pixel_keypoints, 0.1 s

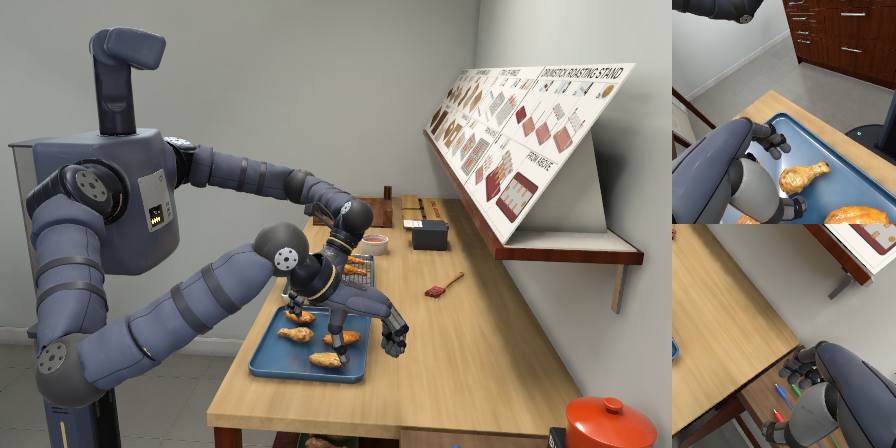R 45 189 805, 13 94 32, 93 -22 28, 54, tips 15 12 125, 21 81 126, 5 81 126, -13 81 121, -27 84 109. L -69 173 1150, -28 88 39, 45 -24 86, 53, tips 15 -12 124, 24 -81 125, 6 -81 126, -10 -40 66, -21 -39 59. Base. Camera 1471, 1 -96 -28

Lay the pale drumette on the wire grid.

R520577501507694502550675500t500500500i500500500m500500500r500500500l500500500 L480551488474612492455633486t500500500i500500500m500500500r500500500l500500499 B500500500
